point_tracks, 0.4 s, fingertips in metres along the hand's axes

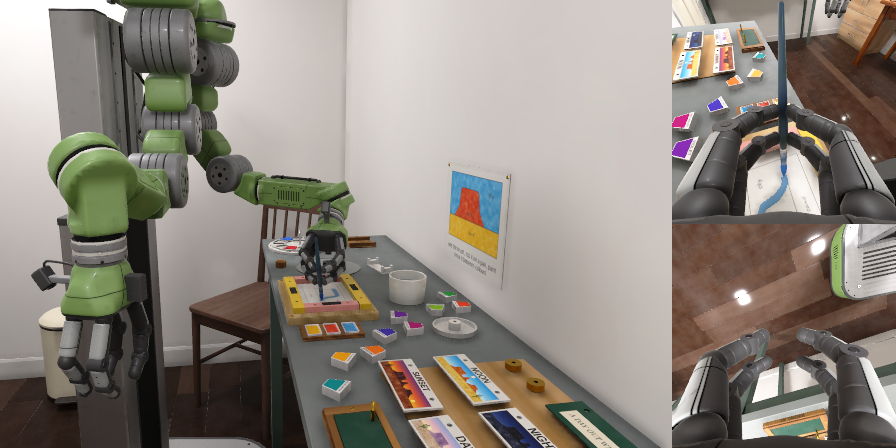R -280 189 634, -1 98 20, 16 -20 97, 30, tips 18 -23 147, 18 22 146, -18 23 147, -18 -23 147. L -35 104 1071, -14 67 -73, -99 -4 15, 3, tips 19 8 146, 18 -11 146, -18 -10 146, -18 9 146. Base. Camera 413, 1 -98 -20
0: (101.8, 283.0, 0.610)
1: (97.6, 385.3, 0.611)
2: (121.0, 365.8, 0.658)
3 thumb: (0.018, -0.023, 0.147)
4 index: (0.018, 0.022, 0.146)
5 middle: (-0.018, 0.023, 0.147)
6 ring: (-0.018, -0.023, 0.147)
10: (326.9, 233.4, 1.159)
11: (312.9, 272.1, 1.072)
12: (323.9, 272.7, 1.069)
13 thumb: (0.019, 0.008, 0.146)
14 index: (0.018, -0.011, 0.146)
15 middle: (-0.018, -0.010, 0.146)
16 ring: (-0.018, 0.009, 0.146)
base: (0.000, 0.000, 0.000)

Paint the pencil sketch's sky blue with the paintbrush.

0: (102.4, 283.3, 0.610)
1: (98.2, 385.6, 0.610)
2: (121.4, 366.2, 0.658)
5 middle: (-0.018, 0.022, 0.146)
6 ring: (-0.018, -0.023, 0.146)
10: (333.5, 235.9, 1.142)
11: (320.6, 275.2, 1.055)
12: (330.2, 275.7, 1.052)
13 thumb: (0.018, -0.016, 0.132)
14 index: (0.018, 0.026, 0.120)
15 middle: (-0.018, 0.026, 0.122)
16 ring: (-0.018, -0.026, 0.123)
